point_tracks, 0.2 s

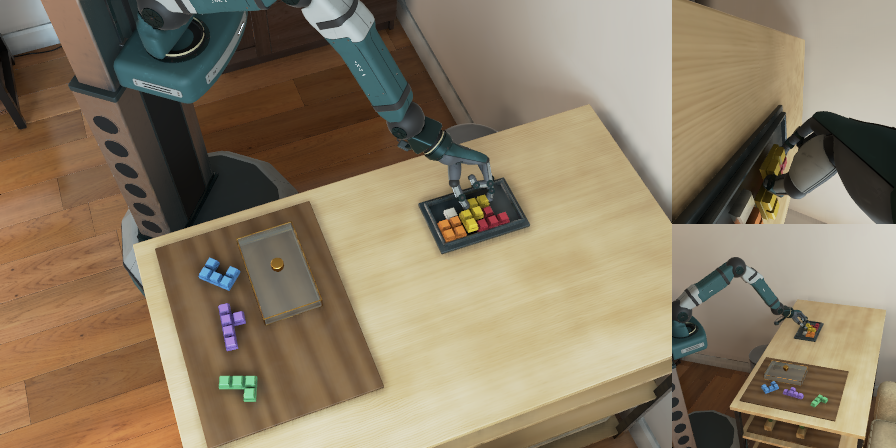R 297 -52 1584, 27 93 24, 94 -31 16, 23, tips 15 20 124, 15 73 126, 7 43 69. Base. Camera 1372, -2 -51 -86
0: (463.4, 143.3, 1.555)
1: (467.0, 201.3, 1.581)
2: (485.8, 195.0, 1.588)
3: (0.015, 0.020, 0.124)
4: (0.015, 0.073, 0.126)
5: (0.007, 0.043, 0.069)
base: (0.000, 0.000, 0.000)

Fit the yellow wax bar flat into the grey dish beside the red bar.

0: (463.5, 144.5, 1.558)
1: (470.3, 201.3, 1.585)
2: (482.6, 197.2, 1.589)
3: (0.016, 0.025, 0.124)
4: (0.015, 0.068, 0.125)
